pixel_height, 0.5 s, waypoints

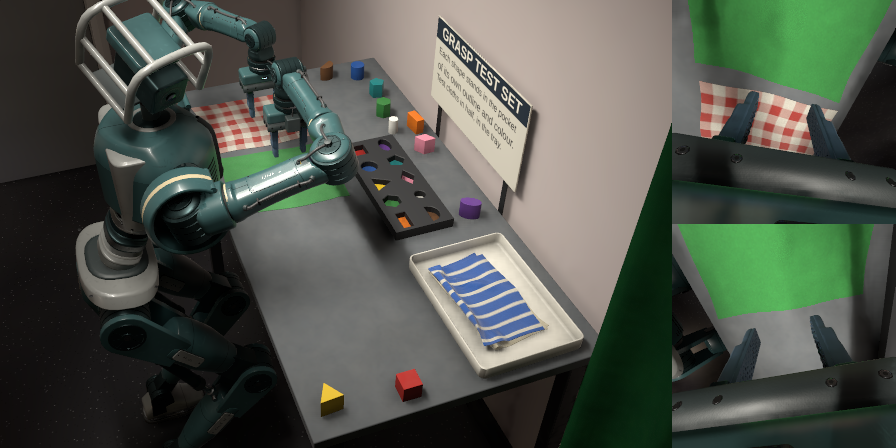R -110 1089 1524, -2 100 0, 95 2 33, 57. L -182 1093 1702, -1 100 0, -94 -1 -35, 55. Base. Camera 1247, 0 66 75, 100 0 0

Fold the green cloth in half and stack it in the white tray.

R291195013500507499500 L271153013500506499500
